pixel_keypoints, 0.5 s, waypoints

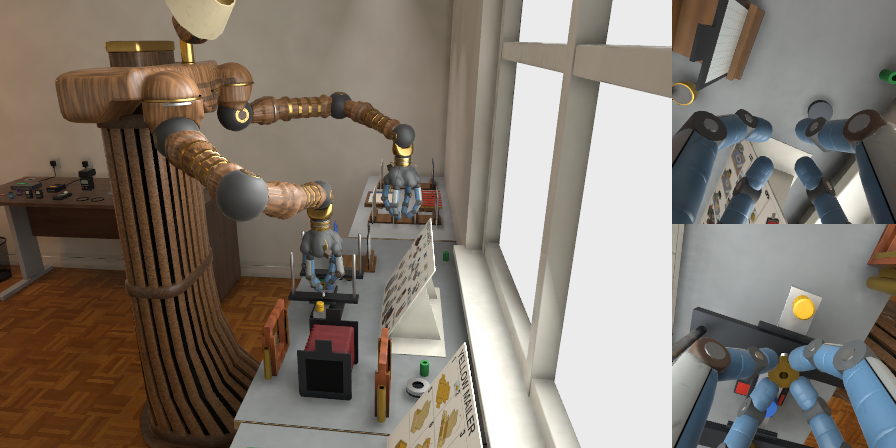R -40 181 1542, 3 94 34, -83 -17 53, 23, tips 0 -22 177, 21 -1 178, 1 21 177, -22 1 177. L 240 -42 1851, 2 94 34, 46 -31 83, 38, tips 0 29 179, 29 0 179, 0 -29 179, -29 0 179. Base. Camera 835, -2 -94 -34

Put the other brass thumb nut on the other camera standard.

R485533501490589504483586499t500511494i484500491m499482490r518500490 L565434500566477502560486497t500500500i500500500m500500500r500500500 B500500500
